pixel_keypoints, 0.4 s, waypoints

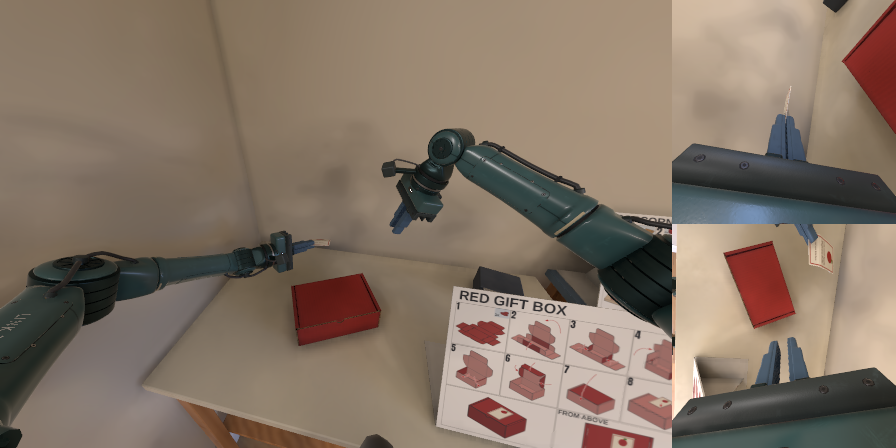R 147 5 541, -28 68 68, -12 -72 68, 12. L -84 65 718, 79 -17 59, -2 95 30, 0. Base. Camera 1395, 0 -85 -52

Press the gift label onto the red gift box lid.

R587443500562509500558494500 L438543500473531498473526502 B498507519
